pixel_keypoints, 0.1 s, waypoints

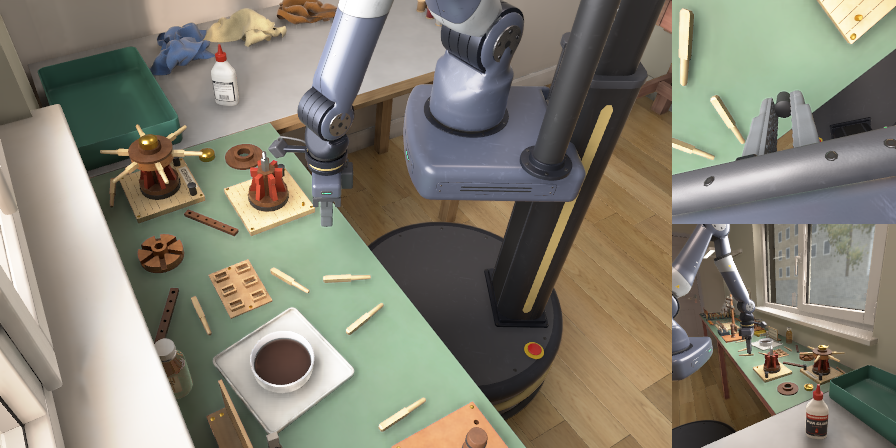R -17 -16 1076, -1 70 72, -2 -72 70, 16. Base. Camera 833, 1 -70 -72

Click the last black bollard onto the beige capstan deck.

R465373561467453562468442551 B500499500
